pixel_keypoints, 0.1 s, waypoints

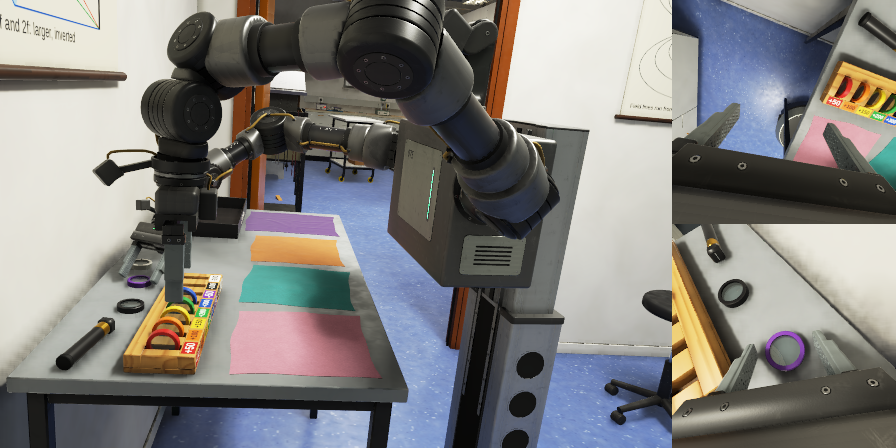R -438 113 1202, -29 83 -48, -94 -16 30, 73. L -203 65 697, -9 97 25, -18 -26 95, 110. Base. Camera 464, 9 -97 -25

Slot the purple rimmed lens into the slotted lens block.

R328509500322581500287570500 L345437501 B500500500
